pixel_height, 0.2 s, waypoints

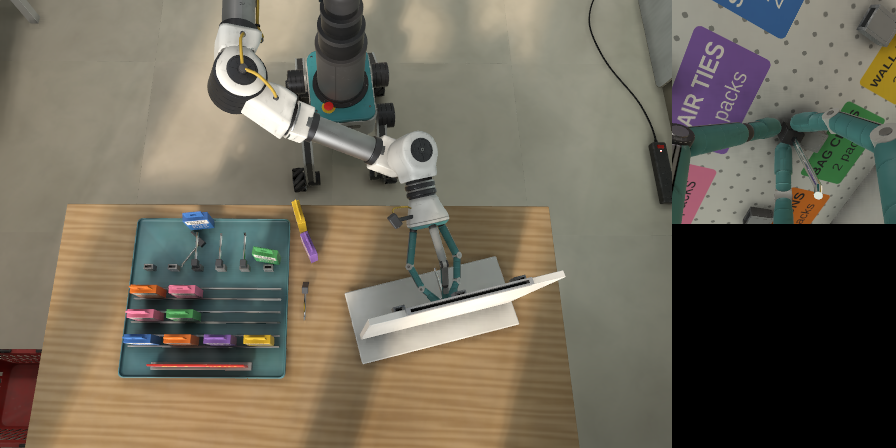R 214 986 155, 22 30 -93, -4 96 29, 14, tips 0 -10 199, 13 6 200, -14 7 199. Base. Camera 1139, 0 95 30, 100 0 0

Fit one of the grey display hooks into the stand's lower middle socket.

R443297153500500500508t500494501i502503500m499501500 B500500500
